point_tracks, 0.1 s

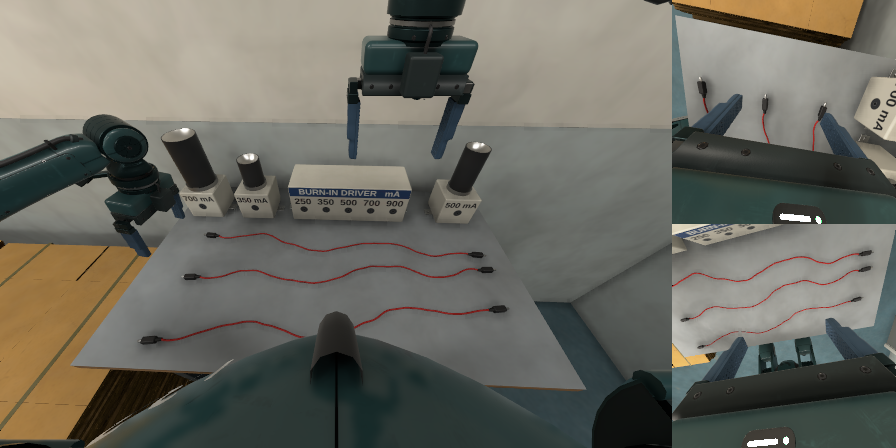R 85 -107 317, 0 70 72, 100 0 0, 110. L -386 15 498, -17 72 67, 9 -67 74, 110. Base. Head 0 46. Camera 496, 0 -70 -72
0: (417.0, 38.0, 0.231)
1: (348.9, 147.2, 0.317)
2: (440.7, 147.2, 0.317)
10: (139.2, 184.7, 0.418)
11: (179.2, 211.4, 0.546)
12: (140.2, 252.1, 0.450)
base: (0.000, 0.000, 0.000)
head: (0.002, 0.802)

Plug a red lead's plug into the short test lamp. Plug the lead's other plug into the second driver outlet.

0: (417.1, 38.0, 0.231)
1: (348.9, 147.2, 0.317)
2: (440.7, 147.3, 0.317)
10: (154.4, 180.8, 0.423)
11: (186.6, 205.9, 0.552)
12: (151.0, 246.1, 0.458)
